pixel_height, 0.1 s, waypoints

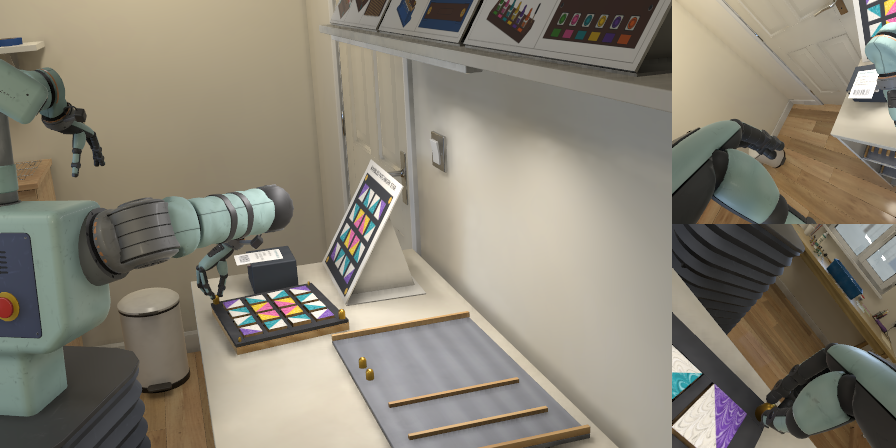R -328 666 1709, 0 100 0, -94 0 -34, 4, tips 12 30 105, 18 47 106, 3 46 106. L -548 338 1645, 0 100 0, -24 0 -97, 81, tips 13 10 103, 18 -89 104, 3 -90 105. Base. Camera 717, -2 29 96, 100 8 0

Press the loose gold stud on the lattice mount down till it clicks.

R215296041501500501496t503522490i498485493m501493496 L087166379500500500500 B500500500
